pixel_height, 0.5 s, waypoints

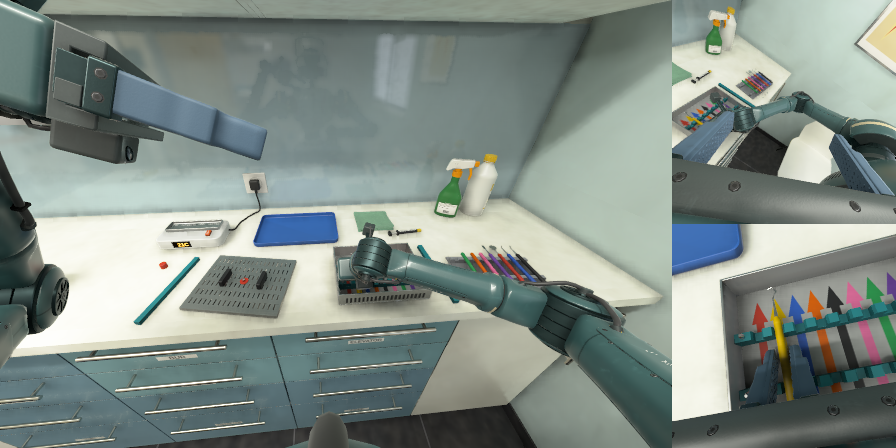R 55 446 426, -5 81 58, 100 0 9, 15. L -80 51 206, 88 41 23, 36 -27 -90, 110. Base. Head -1 34. Camera 469, 0 55 83, 100 0 0

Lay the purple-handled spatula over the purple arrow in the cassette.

R358266051500500500499 L245142418 B500500500 E501499
